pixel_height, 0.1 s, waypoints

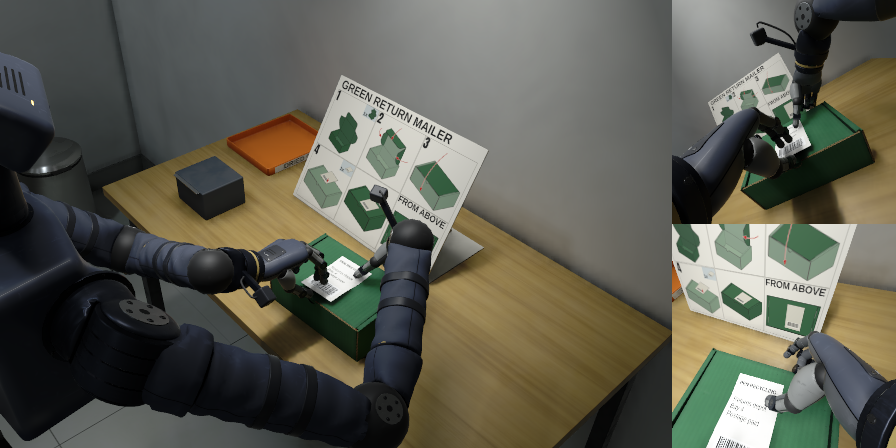R 79 883 999, -56 79 25, 68 27 68, 45, tips 16 5 124, 15 88 126, 7 43 75, -10 40 66, -21 39 60. L -36 854 921, 43 88 23, -62 47 -63, 18, tips 15 -30 125, 24 -63 125, 6 -63 125, -10 -41 66, -21 -39 59. Base. Camera 963, 0 61 79, 100 -1 0

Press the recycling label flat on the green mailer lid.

R374268076500501498485t498511500i500500500m500500499r500500500l500500500 L313283108500500500501t501501500r500500499l500500500 B500500500
